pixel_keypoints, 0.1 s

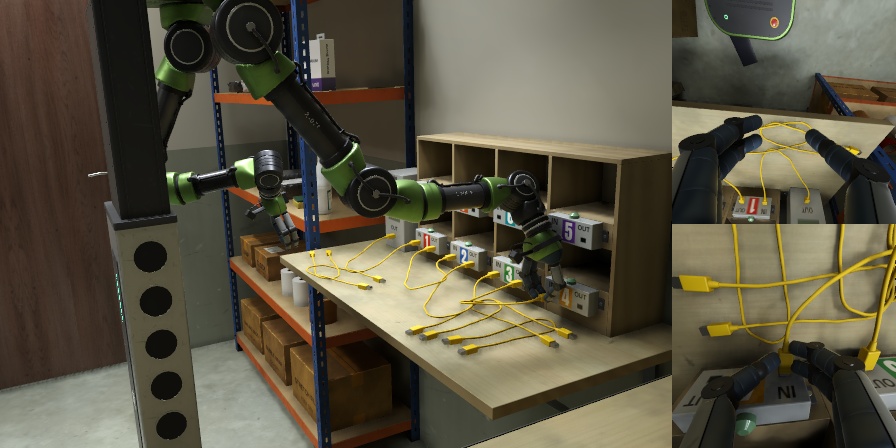R 457 154 1310, 14 92 36, -49 -25 83, 8, tips 0 -12 144, 12 13 146, -12 14 145. L -136 47 1651, 29 90 33, -42 -19 89, 46, tips 0 32 145, 12 -32 146, -12 -31 146. Base. Camera 1402, -5 -97 -23

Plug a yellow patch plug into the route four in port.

R708527503713603506706599501t500525487i500476488m500478490 L436465500446520502456529498t500501500m500500500 B500500500
